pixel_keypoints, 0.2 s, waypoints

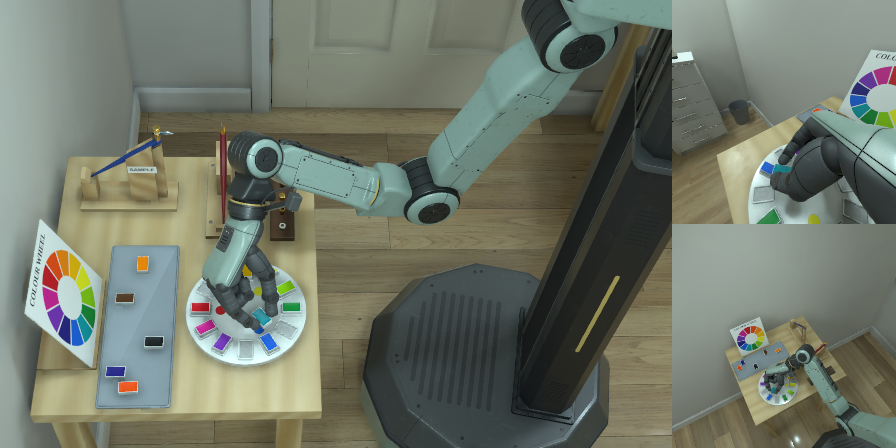R -124 147 1608, 38 79 47, -76 56 -32, 5, tips 21 39 149, 21 73 150, 8 53 83, -13 49 74. Camera 1460, 6 -58 -81

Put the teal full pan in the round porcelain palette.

R400559499441629502433642503t501504499i500497499m500500500r500500500
